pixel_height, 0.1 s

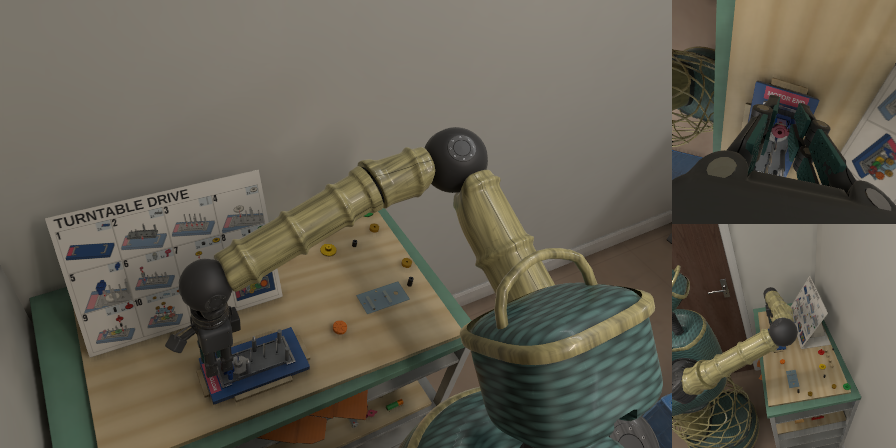R -154 968 567, 0 100 0, -42 0 91, 23. Camera 1059, 6 71 70, 100 -8 0

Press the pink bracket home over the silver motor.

R216358091500500500490
